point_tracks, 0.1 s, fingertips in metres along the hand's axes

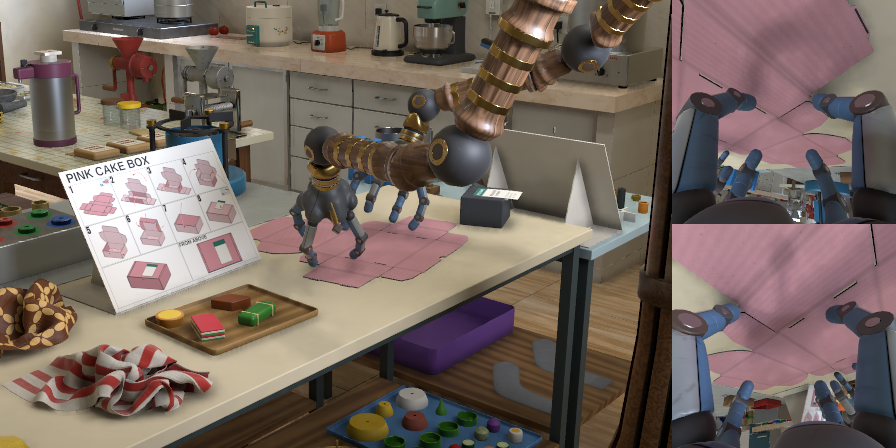R 114 -32 2434, -37 93 2, -38 -14 -92, 159, tips 0 -91 179, 88 0 179, 0 88 179, -88 0 179. L -15 40 2230, 4 72 70, -53 60 -59, 111, tips 0 66 179, 65 0 179, 0 -65 179, -65 0 179. Base. Camera 734, 0 -96 -29
0: (398.8, 165.2, 2.432)
1: (392.5, 215.4, 2.516)
2: (368.2, 204.7, 2.352)
3 thumb: (0.000, -0.091, 0.179)
4 index: (0.088, 0.000, 0.179)
5 middle: (0.000, 0.088, 0.179)
6 ring: (-0.088, 0.000, 0.179)
10: (326.0, 201.9, 2.146)
11: (312.4, 258.6, 2.191)
12: (343.5, 223.2, 2.269)
13 thumb: (0.000, 0.066, 0.179)
14 index: (0.065, 0.000, 0.179)
15 middle: (0.000, -0.065, 0.179)
16 ring: (-0.065, 0.000, 0.179)
base: (0.000, 0.000, 0.000)

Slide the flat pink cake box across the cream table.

0: (406.3, 168.4, 2.411)
1: (399.9, 219.7, 2.493)
2: (374.1, 206.8, 2.330)
3 thumb: (0.000, -0.092, 0.179)
5 middle: (0.000, 0.087, 0.178)
10: (330.8, 205.0, 2.132)
11: (317.6, 262.3, 2.177)
12: (350.0, 225.4, 2.254)
13 thumb: (0.000, 0.069, 0.179)
15 middle: (0.000, -0.064, 0.179)
16 ring: (-0.064, 0.000, 0.179)
